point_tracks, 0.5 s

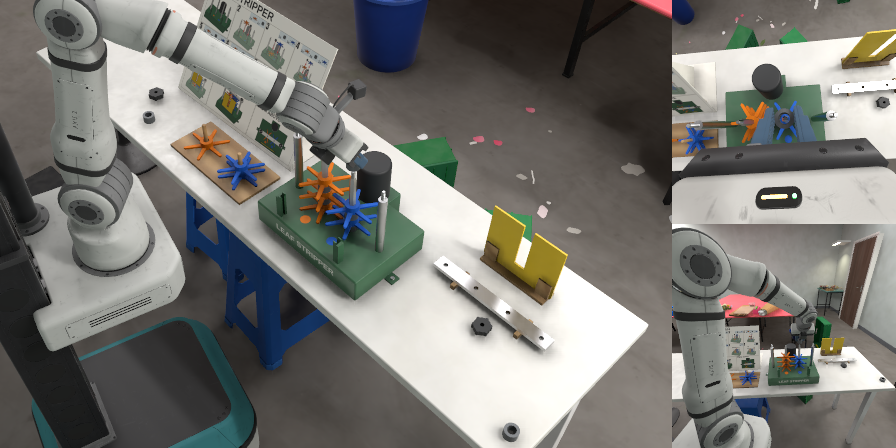R 34 -125 1432, 39 27 88, 69 55 -47, 26. Base. Camera 1252, 1 -66 -75
0: (327.6, 131.3, 1.326)
1: (344.7, 149.4, 1.443)
2: (362.1, 162.0, 1.421)
base: (0.000, 0.000, 0.000)

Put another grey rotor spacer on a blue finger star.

0: (327.8, 145.3, 1.354)
1: (346.2, 163.7, 1.468)
2: (359.7, 173.6, 1.450)
